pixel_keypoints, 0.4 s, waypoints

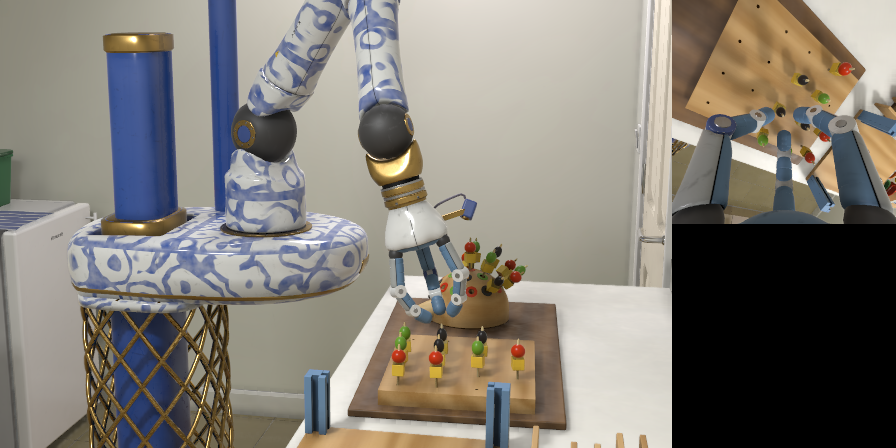R 140 115 1383, 29 96 6, -12 10 -99, 26, tips 0 -21 146, 18 11 147, -18 10 146. Base. Camera 503, -1 -98 -20

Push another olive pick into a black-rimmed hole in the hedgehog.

R578517501603636503602646499t500498501i502501500m498501501 B500500500
